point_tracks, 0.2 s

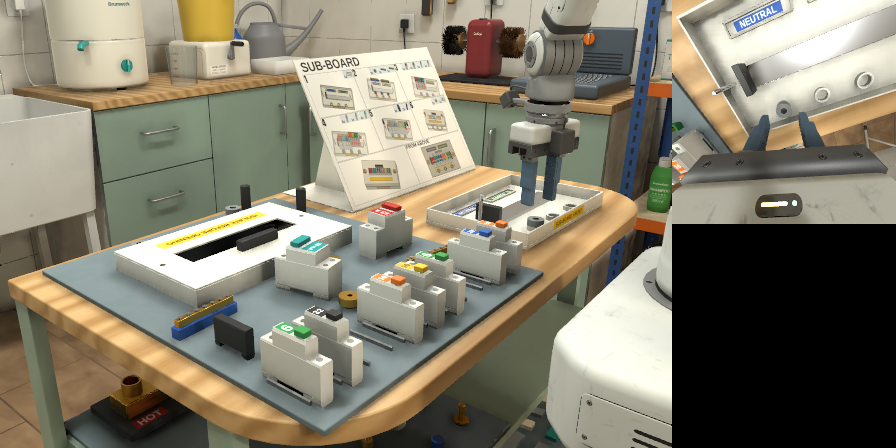R 330 -47 1031, 1 94 34, 85 -19 50, 41. Base. Camera 373, -1 -94 -34
0: (545.3, 120.8, 0.991)
1: (524.6, 197.3, 1.016)
2: (550.5, 191.0, 1.047)
base: (0.000, 0.000, 0.000)

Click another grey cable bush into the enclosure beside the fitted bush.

0: (535.9, 97.3, 0.976)
1: (515.4, 175.7, 1.001)
2: (541.6, 169.9, 1.032)
base: (0.000, 0.000, 0.001)
